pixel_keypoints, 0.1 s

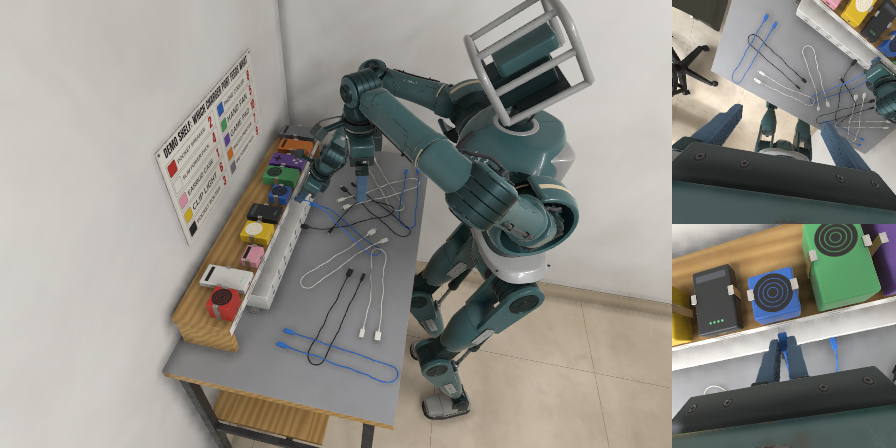R -112 -87 1387, -50 52 70, 24 -69 68, 11. L 47 -100 941, 1 71 71, -8 -71 70, 110. Base. Camera 1060, -1 -71 -71

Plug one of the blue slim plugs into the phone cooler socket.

R480423500462459503464453497 L522359500
